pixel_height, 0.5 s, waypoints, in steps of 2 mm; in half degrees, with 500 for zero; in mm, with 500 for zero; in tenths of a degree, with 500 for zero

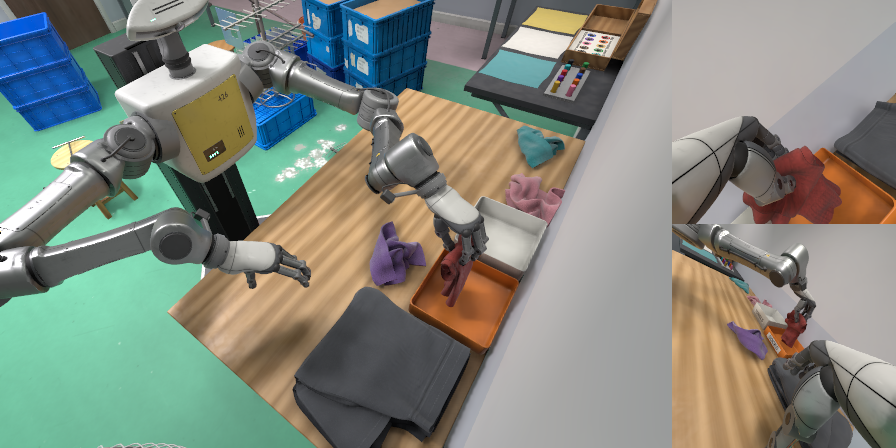R -171 643 378, 18 98 1, 98 -18 4, 104, tips 9 -10 133, 25 112 135, 6 113 135, -12 113 132. L 219 626 407, 21 95 -24, -63 32 71, 11, tips 17 -39 133, 25 -65 136, 6 -66 135, -11 -62 132. Base. Camera 1601, -5 78 63, 100 7 0

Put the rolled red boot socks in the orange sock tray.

R277276479t500500500i500500500m500500500r500500500 L460270460495500496490t501485495i499511496m500505498r500502499 B500500500
